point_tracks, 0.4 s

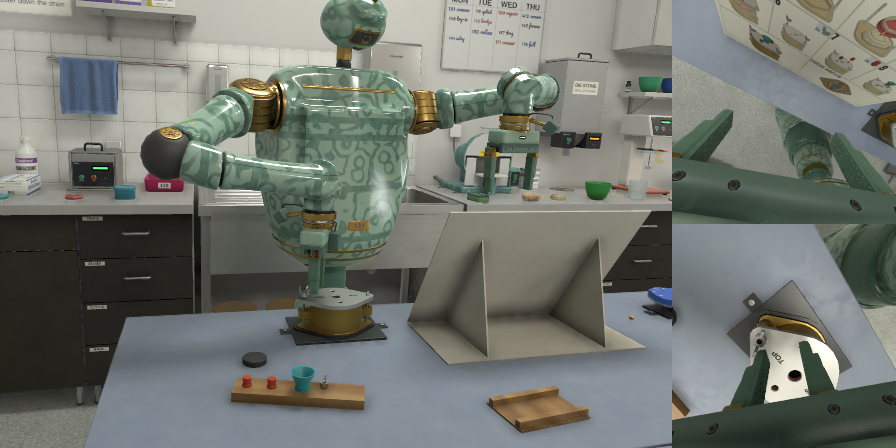R -41 123 1106, -5 98 20, 18 -19 96, 35. L 385 -86 1208, -4 98 20, -87 6 -48, 110. Base. Camera 443, 4 -98 -20
0: (317.5, 225.6, 1.081)
1: (312.1, 287.3, 1.079)
2: (318.0, 279.2, 1.132)
10: (513.6, 129.7, 1.184)
11: (486.2, 185.2, 1.177)
12: (528.3, 183.5, 1.240)
base: (0.000, 0.000, 0.000)

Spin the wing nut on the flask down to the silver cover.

0: (293.6, 225.2, 1.078)
1: (292.1, 287.3, 1.075)
2: (292.5, 278.8, 1.129)
10: (513.7, 129.8, 1.184)
11: (486.3, 185.3, 1.177)
12: (528.3, 183.5, 1.240)
